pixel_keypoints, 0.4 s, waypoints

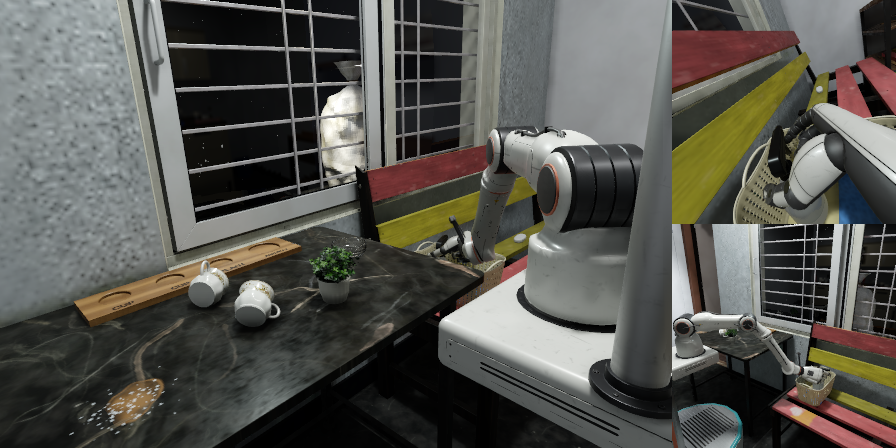R 382 96 1545, -53 31 79, 74 -29 61, 57, tips 22 13 176, 22 120 178, 9 62 105, -14 57 94, -30 56 84. Base. Camera 716, -6 -95 -29

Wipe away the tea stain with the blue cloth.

R636515460602535460617524466t500499500i500500500m500500500r500500500l501500500 B500500500
